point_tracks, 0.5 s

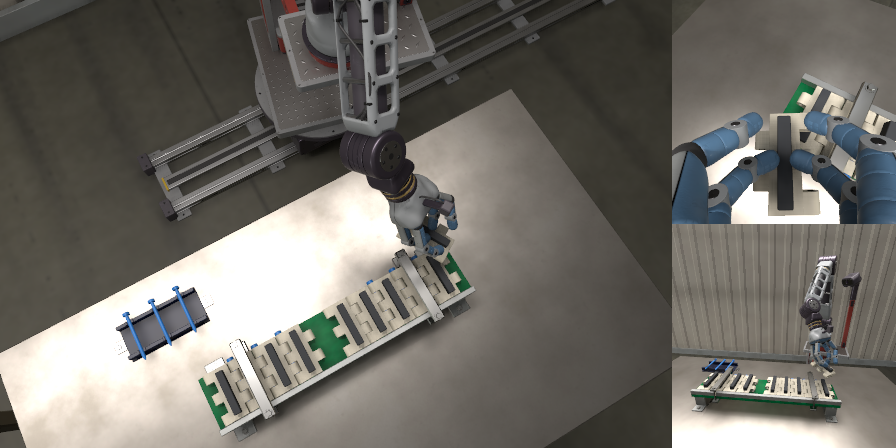R 186 18 972, 52 51 69, -51 83 -23, 35, tips 18 -26 147, 18 26 146, -18 13 143, -18 -12 143. Base. Camera 1091, 0 -28 -96
0: (408.2, 197.4, 0.889)
1: (442.6, 220.2, 0.978)
2: (428.7, 245.2, 0.965)
3: (0.018, -0.026, 0.147)
4: (0.018, 0.026, 0.146)
5: (-0.018, 0.013, 0.143)
6: (-0.018, -0.012, 0.143)
base: (0.000, 0.000, 0.000)

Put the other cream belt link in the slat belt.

0: (354.5, 243.4, 0.858)
1: (391.8, 275.9, 0.939)
2: (369.1, 296.5, 0.929)
3: (0.018, -0.025, 0.146)
5: (-0.018, 0.000, 0.137)
6: (-0.018, 0.001, 0.136)
